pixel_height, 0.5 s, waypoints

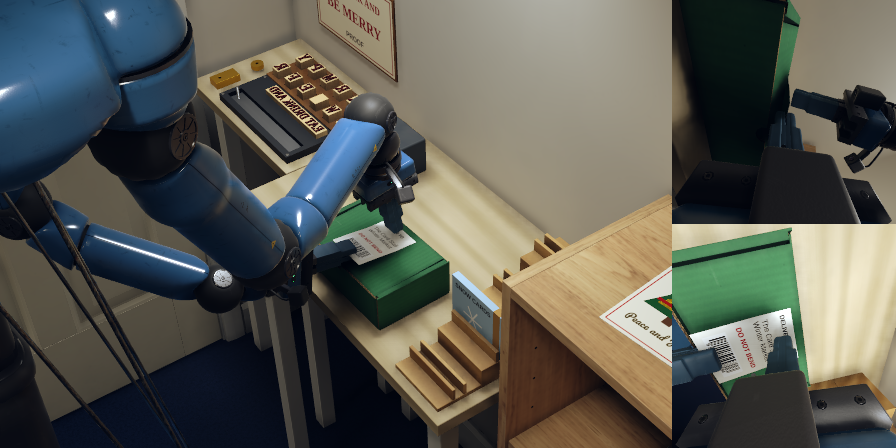R 6 1185 1390, 12 99 7, 82 -14 55, 0. L -72 1199 1344, 87 14 48, 12 -99 8, 0. Base. Camera 1284, -5 65 76, 100 7 0

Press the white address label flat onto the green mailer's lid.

R392230076500500500500 L345249085500500500511 B500500500
